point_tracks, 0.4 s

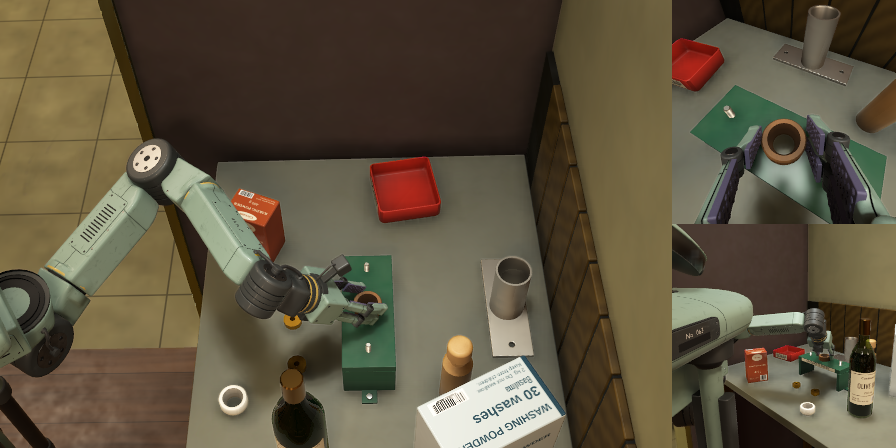R 50 134 1544, 66 13 74, 47 69 -54, 49. Base. Camera 1442, -4 -60 -80
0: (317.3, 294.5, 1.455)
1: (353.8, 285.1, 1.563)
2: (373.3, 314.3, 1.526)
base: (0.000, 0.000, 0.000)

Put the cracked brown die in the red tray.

0: (319.3, 265.9, 1.422)
1: (357.3, 260.1, 1.528)
2: (374.9, 285.3, 1.496)
